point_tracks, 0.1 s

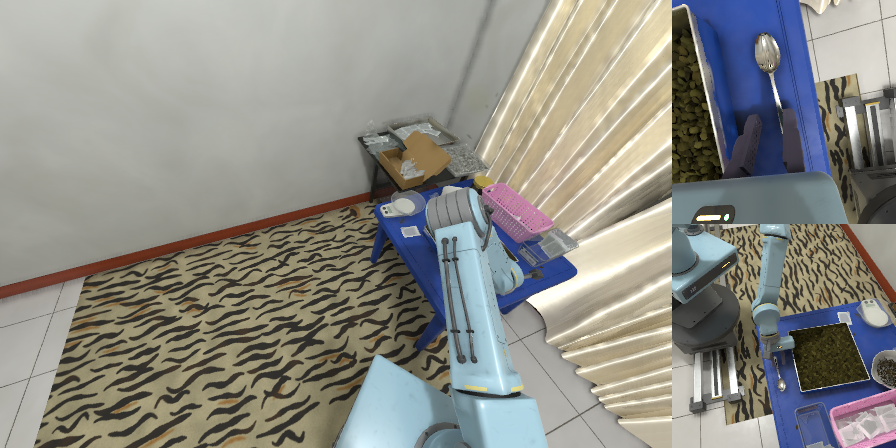R 555 215 835, 53 39 75, 31 73 -60, 26. Base. Camera 812, 0 -64 -77
0: (500.8, 279.8, 0.745)
1: (497.3, 281.6, 0.849)
2: (507.3, 293.9, 0.821)
base: (0.000, 0.000, 0.000)

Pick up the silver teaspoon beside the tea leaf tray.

0: (500.0, 281.2, 0.748)
1: (496.4, 282.8, 0.852)
2: (506.4, 295.0, 0.825)
